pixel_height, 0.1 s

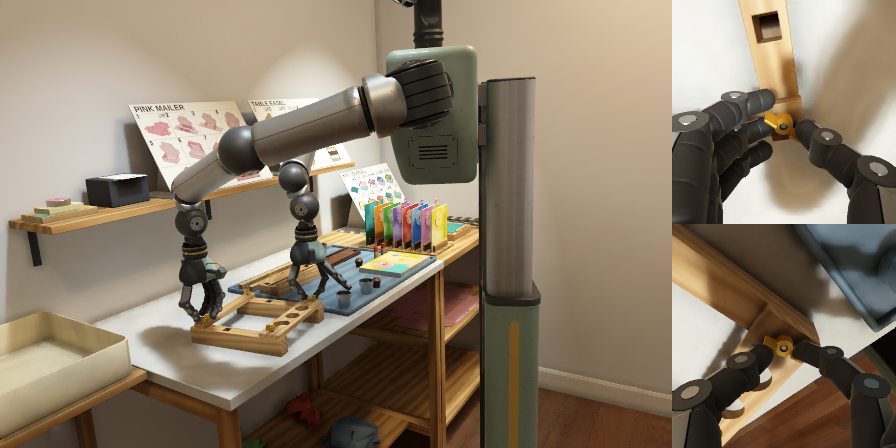R -97 482 1362, -1 100 0, 95 1 30, 16, tips 0 -17 145, 23 103 129, 0 16 147, -23 101 131. L -360 483 1261, 0 100 0, -62 0 -78, 16, tips 0 18 145, 23 -16 146, 0 -16 147, -23 -15 147. Base. Camera 560, -1 21 98, 100 6 0

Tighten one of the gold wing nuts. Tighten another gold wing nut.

R309292078500554500499t500500500i500500500m500500500r500502498 L201312077500554500497t500500500i500500500m500502499r500500500 B500500500
